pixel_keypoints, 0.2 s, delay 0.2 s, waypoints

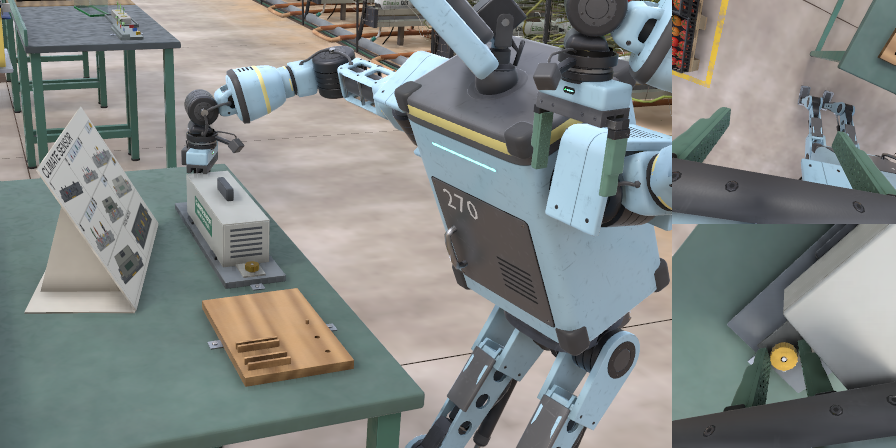R -303 -62 2114, -3 93 37, -10 36 -93, 31. L 298 -65 1165, -3 93 36, -51 -33 80, 110. Base. Camera 754, 4 -93 -36

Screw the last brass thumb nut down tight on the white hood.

R366382500360453496375461503 L746281500699399500772444500 B500500500
